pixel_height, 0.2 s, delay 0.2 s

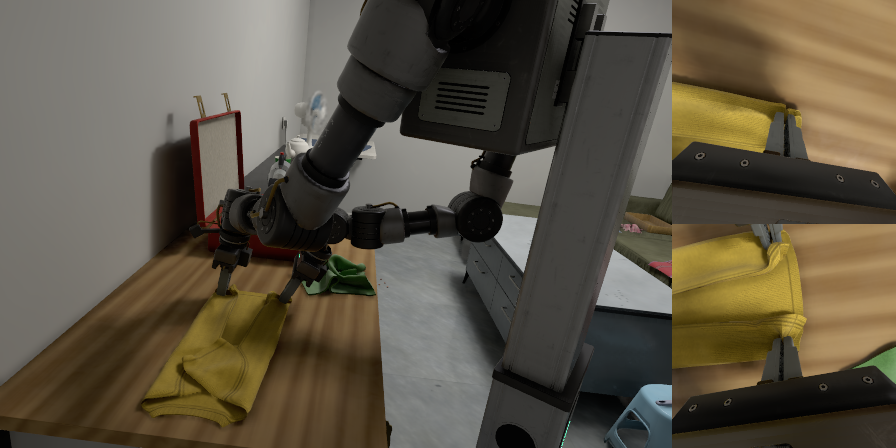R -68 498 949, -45 89 -1, -2 0 100, 2. L -216 498 958, -17 98 1, 6 0 100, 4. Base. Camera 520, 3 31 95, 99 -10 0

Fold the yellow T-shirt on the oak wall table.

R284288049499498507501 L220280051500500507496 B500500500
